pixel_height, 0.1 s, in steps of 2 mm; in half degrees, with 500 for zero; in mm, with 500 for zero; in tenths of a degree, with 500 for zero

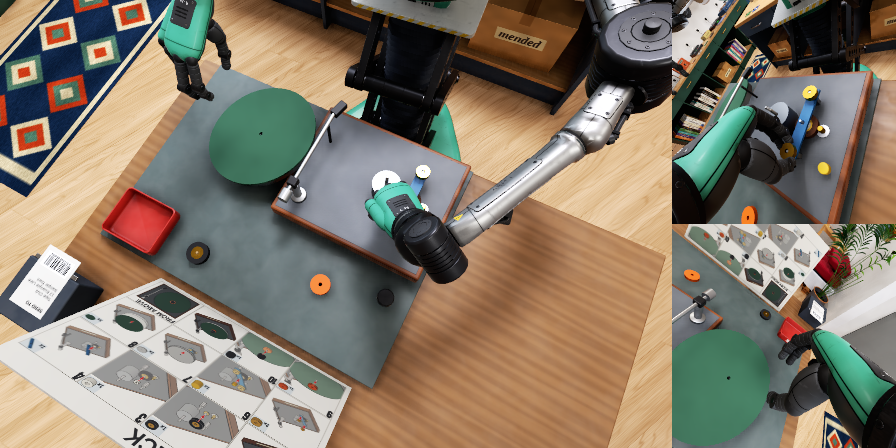R -241 538 436, 0 100 0, -47 0 -88, 50, tips 15 14 124, 24 79 125, 6 79 125, -10 40 66, -22 39 60. L 68 646 210, 0 100 -1, 34 -1 -94, 16, tips 14 -31 124, 24 -62 125, 7 -61 125, -10 -43 56, -22 -42 51. Base. Camera 1588, -6 95 30, 100 6 0

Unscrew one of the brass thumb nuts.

R214077525500500500501t500500500i500500500m500500500r500500500l500500500 L398219470500442502485t505469487i497516494m499515493r500500500l501501500 B500500500
